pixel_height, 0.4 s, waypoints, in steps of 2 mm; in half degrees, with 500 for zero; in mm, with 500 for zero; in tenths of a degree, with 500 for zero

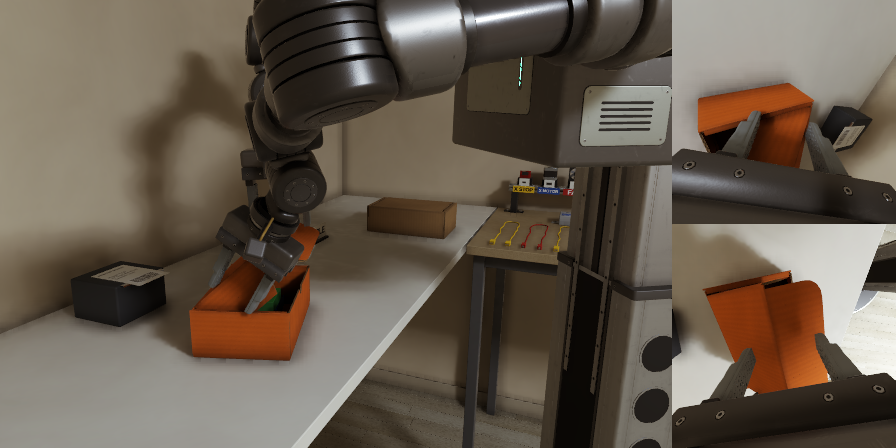R -93 205 880, 5 100 -1, 100 -5 -5, 75. L -152 283 746, -47 85 24, -82 -52 25, 57. Base. Camera 1191, 0 23 97, 100 0 0

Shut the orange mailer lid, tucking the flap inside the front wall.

R281231482500503500500 L232294451499499498499 B500500500
